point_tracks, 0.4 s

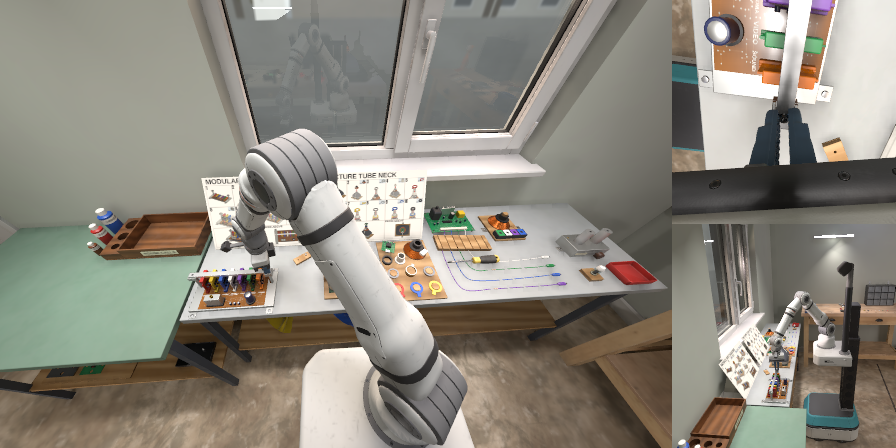R -240 155 777, 0 69 72, -28 -69 66, 8. Base. Camera 771, 0 -69 -72
0: (257.1, 246.2, 0.691)
1: (266.1, 270.9, 0.768)
2: (265.5, 264.3, 0.787)
base: (0.000, 0.000, 0.000)

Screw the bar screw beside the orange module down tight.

0: (256.7, 246.1, 0.691)
1: (263.3, 269.4, 0.772)
2: (267.7, 265.4, 0.783)
